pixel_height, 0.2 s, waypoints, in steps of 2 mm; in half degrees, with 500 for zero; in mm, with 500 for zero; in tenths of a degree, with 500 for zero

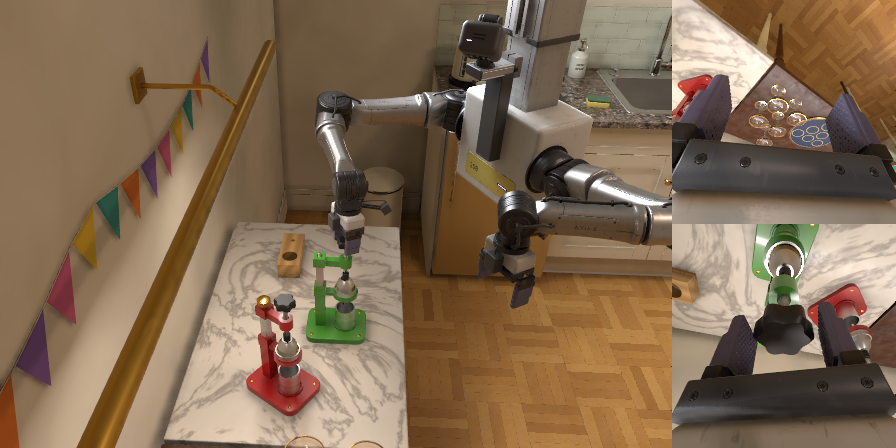R 26 965 1294, -3 100 0, 40 2 -92, 61. L 341 830 965, 0 100 0, 44 0 -90, 94. Base. Camera 2057, 0 57 82, 100 0 0

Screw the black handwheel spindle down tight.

R345241546502438500500 L502284614 B500500500
